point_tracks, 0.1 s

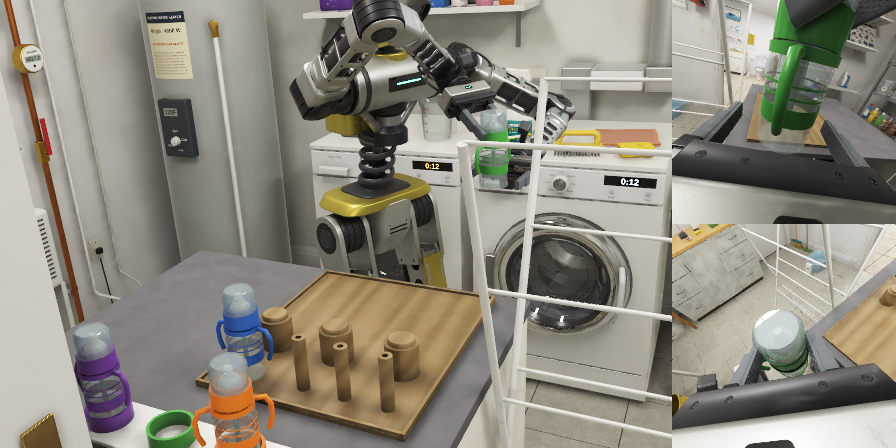R 323 -192 1436, 47 76 -45, -85 25 -46, 57. L 326 -91 1464, -58 34 -74, -81 -15 57, 110. Base. Camera 655, -8 -93 -36
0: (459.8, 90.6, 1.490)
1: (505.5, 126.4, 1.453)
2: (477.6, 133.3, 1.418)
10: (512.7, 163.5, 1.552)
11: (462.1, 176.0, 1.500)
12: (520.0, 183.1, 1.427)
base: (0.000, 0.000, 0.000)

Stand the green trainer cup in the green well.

0: (459.3, 88.6, 1.487)
1: (503.2, 125.0, 1.447)
2: (478.6, 130.9, 1.417)
10: (512.6, 163.4, 1.553)
11: (462.0, 175.9, 1.501)
12: (520.0, 183.2, 1.427)
